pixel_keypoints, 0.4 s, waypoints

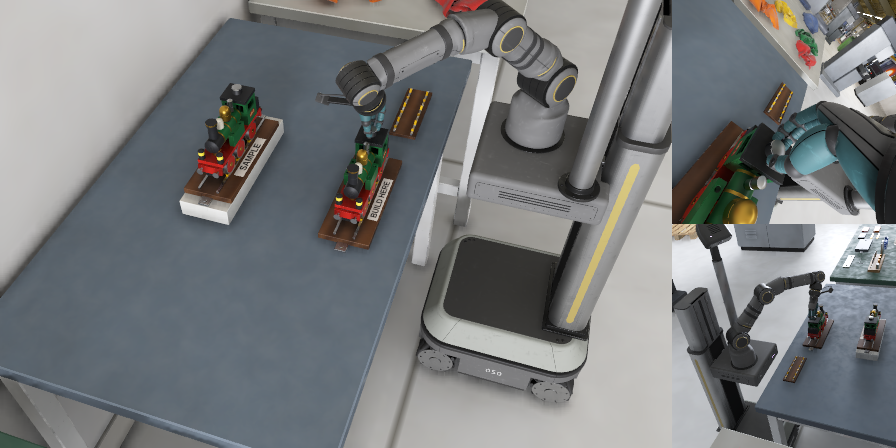R 74 -197 1411, 1 68 74, 42 -67 61, 15, tips 12 25 104, 20 53 105, 5 52 105. Base. Camera 1061, -1 -68 -74

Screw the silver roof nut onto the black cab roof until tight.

R535286500534367498534348502t500497500i500503500m500503500 B500500500
